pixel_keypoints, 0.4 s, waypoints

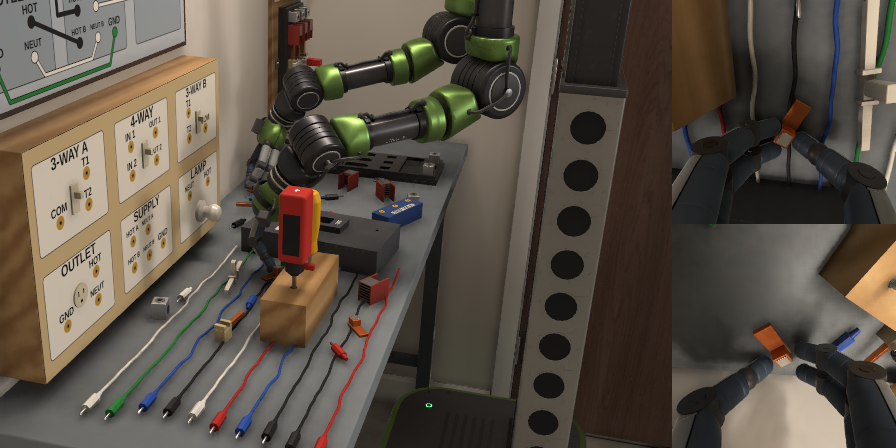R -184 -92 1853, -39 92 -3, 40 14 -91, 19, tips 0 -19 145, 12 18 147, -12 18 147. L -98 71 1470, 0 93 37, -94 -12 31, 9, tips 0 16 145, 12 -12 147, -12 -9 146. Base. Camera 1492, 4 -93 -38

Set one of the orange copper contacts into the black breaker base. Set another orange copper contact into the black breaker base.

R437362500413436502419439499t500500501i500501500m500500500 L441459499437555498448556500t500495499i500504499m500504499 B500500500
